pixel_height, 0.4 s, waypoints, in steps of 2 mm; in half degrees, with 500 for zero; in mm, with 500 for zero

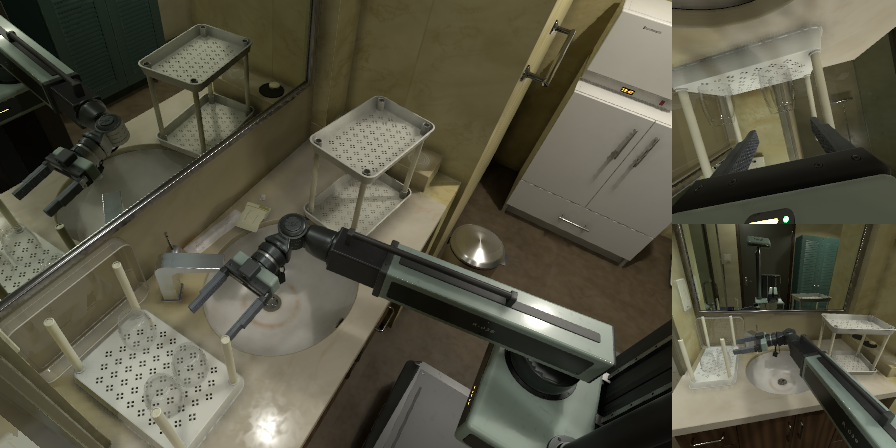R -153 797 415, -57 19 -80, 81 1 -58, 88. Camera 1791, 9 75 65, 99 -12 0

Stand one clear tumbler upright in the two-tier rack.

R216337456498500501500
